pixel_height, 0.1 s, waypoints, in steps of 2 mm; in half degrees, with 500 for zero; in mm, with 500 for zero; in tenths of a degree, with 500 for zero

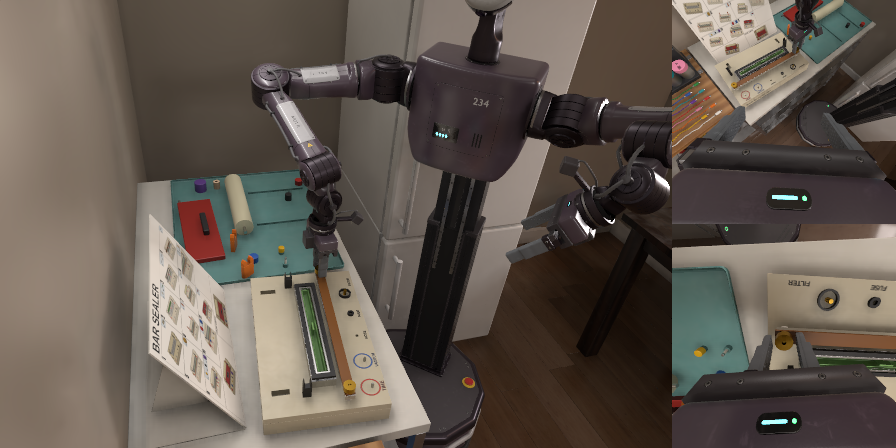R 12 852 1031, 0 100 0, 33 0 -94, 33. L 374 542 765, -59 74 33, 48 0 87, 110. Base. Camera 1830, 4 57 82, 100 -6 0

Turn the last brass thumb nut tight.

R319266489500393500500 L521238644 B500500500
